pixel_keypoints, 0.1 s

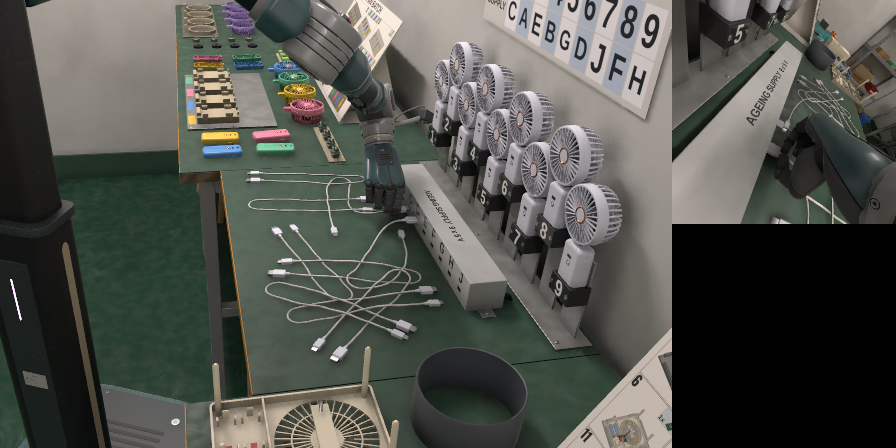R 108 -20 1344, 0 87 49, 15 48 -86, 0, tips 17 38 106, 19 52 108, 7 43 71, -10 41 63, -21 39 57. Base. Camera 1470, 4 -86 -51

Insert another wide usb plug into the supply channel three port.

R557401501554480500556487500t501505498i501496498m500500500r500500500l500500500 B500500500
